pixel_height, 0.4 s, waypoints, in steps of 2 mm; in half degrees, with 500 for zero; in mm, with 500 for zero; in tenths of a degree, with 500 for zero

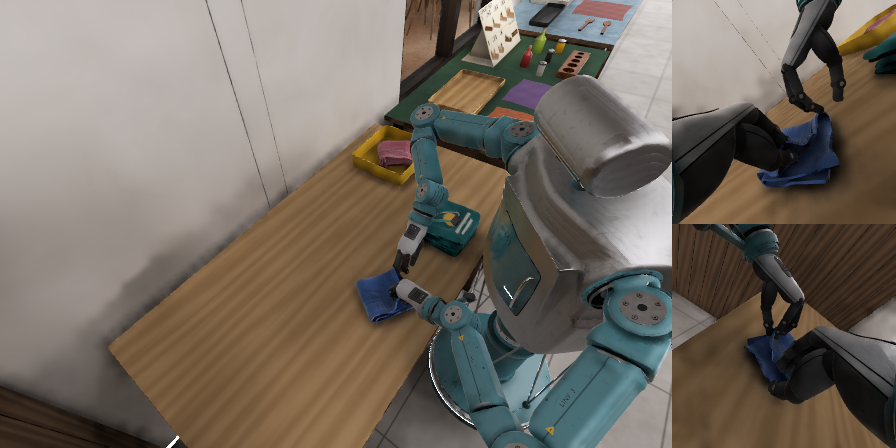R 155 851 574, 0 99 -14, -70 -10 -71, 22, tips 15 30 124, 21 65 125, 4 67 125. L 120 860 476, -21 92 33, 70 38 -60, 0, tips 15 -37 125, 20 -52 126, 4 -52 127. Base. Camera 1719, -5 75 66, 100 7 0

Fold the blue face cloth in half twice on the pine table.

R411272430492490511503t500498500i500502500m500499500 L396295433499507500501t501483494i499512496m500508496
